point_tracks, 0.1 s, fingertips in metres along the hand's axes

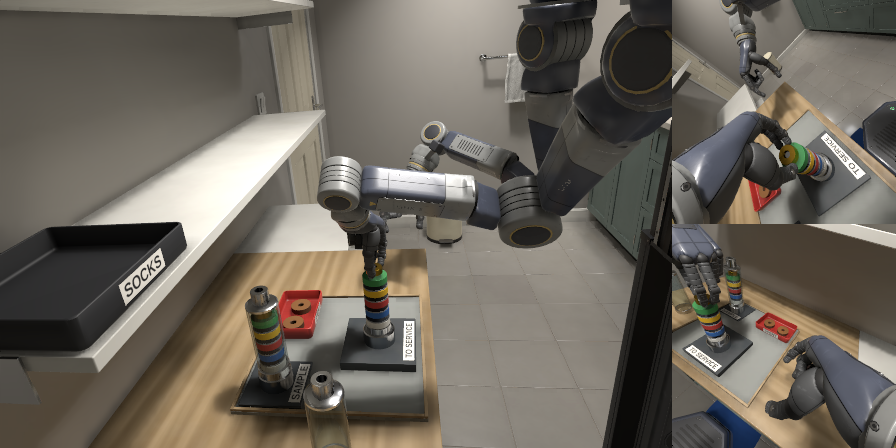R 162 5 1086, 11 99 -3, -99 11 -1, 45, tips 15 6 125, 15 87 125, 6 44 74, -10 40 66, -21 39 59. L 74 81 867, 9 91 40, -30 41 -86, 30, tips 16 -24 124, 24 -69 125, 6 -70 125, -10 -43 56, -22 -42 51. Base. Camera 632, -10 -91 -40
0: (395.5, 176.3, 1.090)
1: (414.2, 223.4, 1.087)
2: (388.1, 226.4, 1.086)
3 thumb: (0.015, 0.006, 0.125)
4 index: (0.015, 0.087, 0.125)
5 middle: (0.006, 0.044, 0.074)
6 ring: (-0.010, 0.040, 0.066)
7 little: (-0.021, 0.039, 0.059)
10: (368.8, 207.8, 0.819)
11: (369.7, 271.1, 0.846)
12: (375.6, 258.5, 0.889)
13 thumb: (0.016, -0.024, 0.124)
14 index: (0.024, -0.069, 0.125)
15 middle: (0.006, -0.070, 0.125)
16 ring: (-0.010, -0.043, 0.056)
17 little: (-0.022, -0.042, 0.051)
base: (0.000, 0.000, 0.000)

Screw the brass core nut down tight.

0: (395.2, 176.4, 1.090)
1: (413.9, 223.5, 1.087)
2: (387.9, 226.5, 1.086)
3 thumb: (0.016, 0.005, 0.124)
10: (368.1, 208.1, 0.819)
11: (369.0, 272.6, 0.842)
12: (375.8, 257.5, 0.893)
13 thumb: (0.015, -0.020, 0.124)
14 index: (0.024, -0.074, 0.125)
15 middle: (0.006, -0.073, 0.125)
16 ring: (-0.010, -0.042, 0.059)
17 little: (-0.022, -0.041, 0.054)
